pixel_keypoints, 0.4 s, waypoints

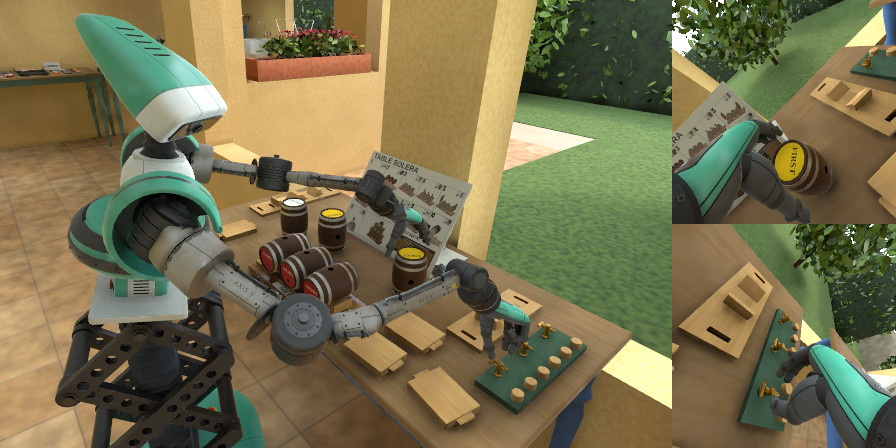R 345 264 912, 8 97 23, 89 -17 41, 30, tips 15 24 125, 24 69 126, 6 69 125, -10 40 66, -22 39 60. L 190 61 1144, 5 87 48, -89 26 -37, 96, tips 15 15 122, 21 -109 123, 4 -109 124, -12 -109 120, -29 -108 100. Base. Camera 712, 2 -90 -44

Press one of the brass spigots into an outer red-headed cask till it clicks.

R661634512653715515669706511t500501500i500500500m500500500r500500500l500500500 L572473500t500500500i500500500m500500500r500500500l501500501 B500500500
